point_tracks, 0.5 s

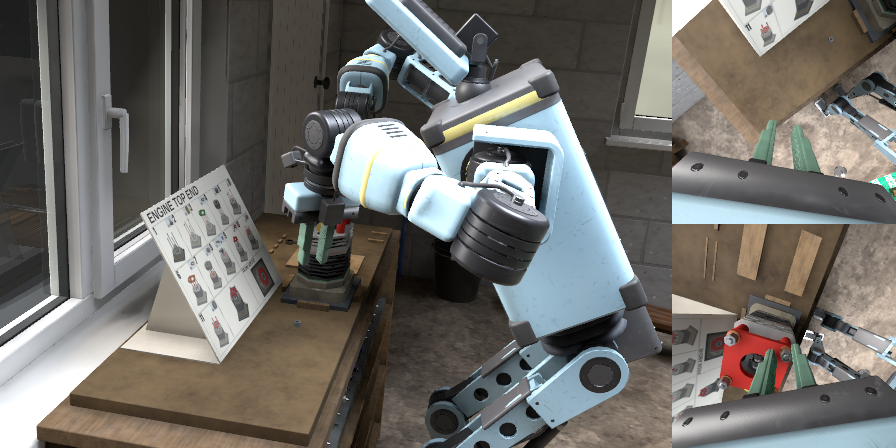R 24 -52 1646, -7 95 30, 94 -4 35, 22. L -37 50 1172, -16 88 44, 87 -8 48, 22. Base. Camera 665, 7 -95 -29
0: (349.6, 147.3, 1.610)
1: (336.9, 200.2, 1.639)
2: (354.4, 199.6, 1.653)
10: (323.3, 186.3, 1.120)
11: (323.5, 253.0, 1.182)
12: (300.1, 255.7, 1.162)
base: (0.000, 0.000, 0.000)

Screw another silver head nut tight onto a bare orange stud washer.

0: (350.0, 147.1, 1.609)
1: (340.1, 201.2, 1.630)
2: (352.1, 198.1, 1.660)
10: (323.6, 186.3, 1.119)
11: (323.7, 253.0, 1.182)
12: (300.4, 255.7, 1.162)
